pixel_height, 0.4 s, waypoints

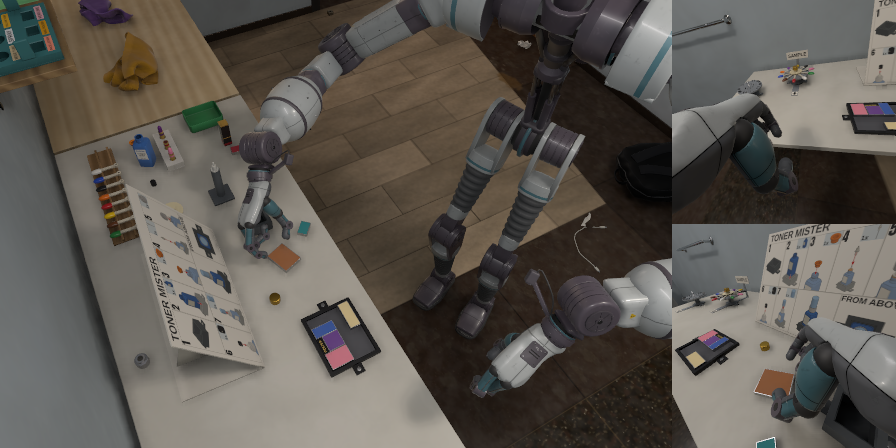R -144 1123 751, 45 79 -42, -65 -3 -76, 37, tips 23 18 141, 23 98 143, 9 54 93. L 311 1040 395, -28 94 18, 59 2 81, 26, tips 24 -26 133, 25 -90 135, 9 -54 93. Base. Camera 1166, 1 81 59, 100 -1 0

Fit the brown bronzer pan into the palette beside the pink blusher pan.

R283256014500500500501t499500500m500500500 L482369126500500500501t500500500i500500500m500500500 B500500500
